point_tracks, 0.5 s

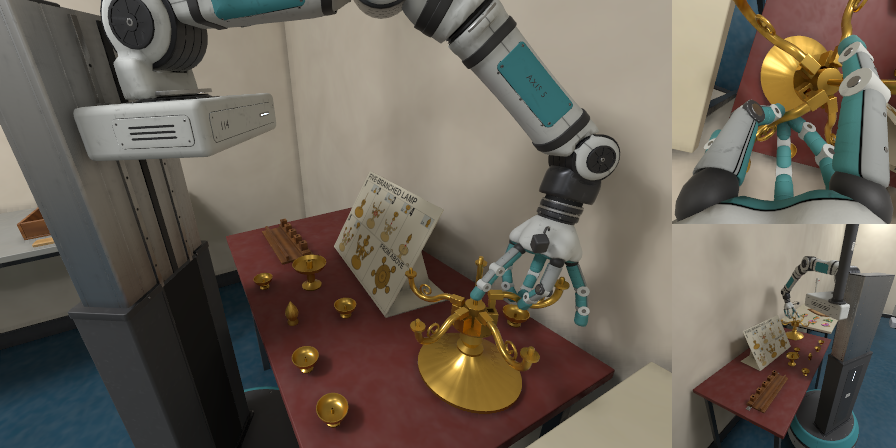R 327 131 570, -23 94 27, 7 -26 96, 7, tips 0 -12 147, 89 -29 145, 7 9 146, -7 9 146, -89 -29 145. Base. Camera 544, -7 -92 -40
0: (547.3, 234.4, 0.538)
1: (523.7, 301.0, 0.557)
2: (516.3, 293.7, 0.583)
3: (0.000, -0.012, 0.147)
4: (0.089, -0.029, 0.145)
5: (0.007, 0.009, 0.146)
6: (-0.007, 0.009, 0.146)
7: (-0.089, -0.029, 0.145)
base: (0.000, 0.000, 0.000)

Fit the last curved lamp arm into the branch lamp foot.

0: (545.3, 237.4, 0.546)
1: (524.5, 304.5, 0.559)
2: (515.9, 296.8, 0.588)
3: (-0.002, 0.017, 0.125)
4: (0.089, -0.029, 0.146)
5: (0.003, -0.011, 0.134)
6: (-0.001, -0.011, 0.133)
